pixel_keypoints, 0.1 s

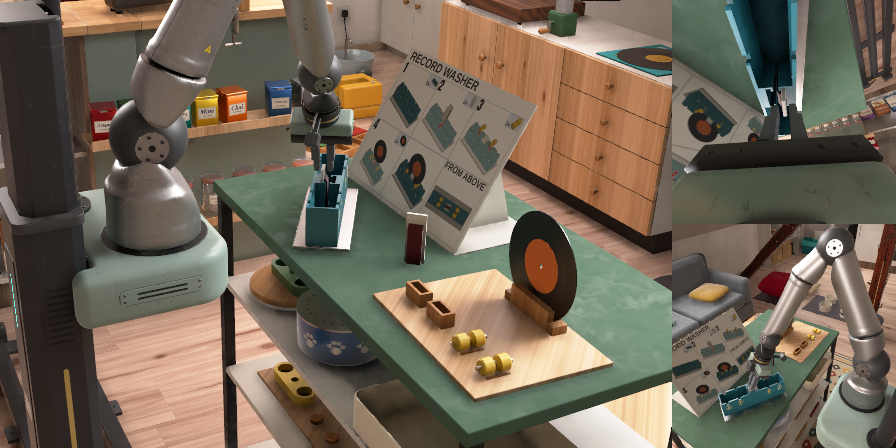R -23 -114 1839, 2 65 76, -100 -4 6, 14. Base. Camera 1555, 2 -90 -43

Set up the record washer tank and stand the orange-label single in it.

R491324488503397489485395489 B500500500
